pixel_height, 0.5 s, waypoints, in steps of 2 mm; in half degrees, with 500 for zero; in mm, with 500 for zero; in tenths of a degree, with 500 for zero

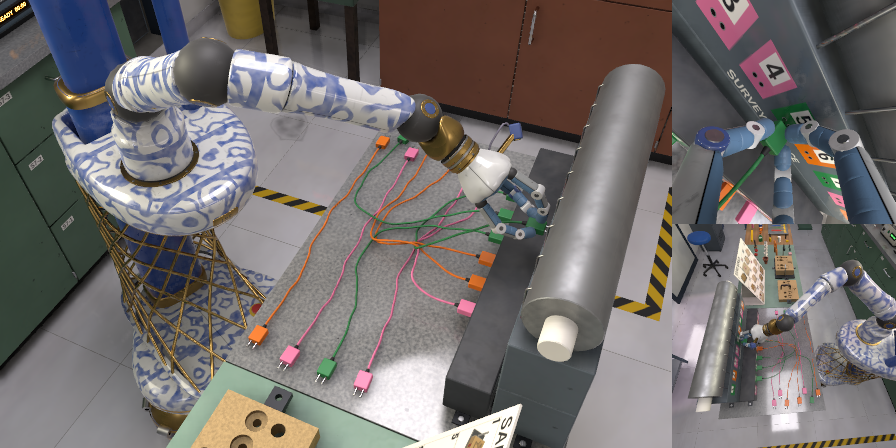R 275 785 729, 73 57 -36, -13 -41 -91, 17, tips 0 -19 146, 8 5 142, -18 9 146. Base. Camera 1754, -4 73 68, 100 6 0

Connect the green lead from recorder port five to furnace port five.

R543222484500500500483t500516492i490494494m520486488 B500500500
